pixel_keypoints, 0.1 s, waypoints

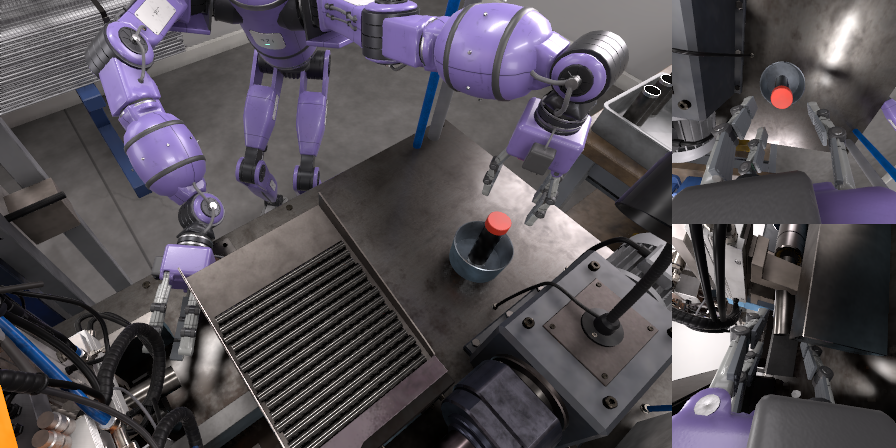R -268 201 699, -4 89 -45, -13 44 89, 56. L 304 -51 721, -3 58 82, -88 -41 25, 70. Camera 775, 3 -57 -82

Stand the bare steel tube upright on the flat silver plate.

R353590491332687489341698489 L705377499649438500701469500
